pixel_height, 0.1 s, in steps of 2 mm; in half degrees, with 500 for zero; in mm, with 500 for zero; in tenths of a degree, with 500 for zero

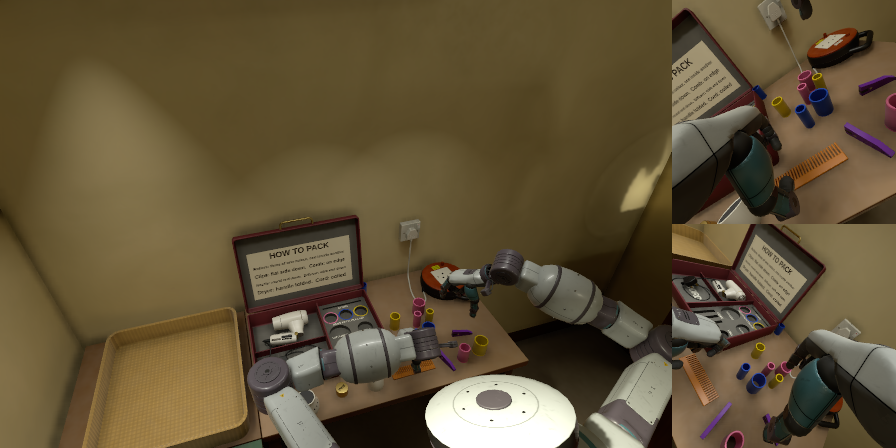R 385 1021 988, -1 100 1, -67 -1 74, 66, tips 21 -1 153, 21 118 155, 8 54 93. L 215 1175 883, 0 100 0, 27 0 -96, 30, tips 24 -23 135, 24 -93 137, 8 -54 93. Base. Camera 1249, -2 57 82, 100 3 0

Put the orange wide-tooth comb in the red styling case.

R457302114500500500487t500508500i500490500m500500500 L410364016502500499501t500500500i500500500m500500500 B500500500
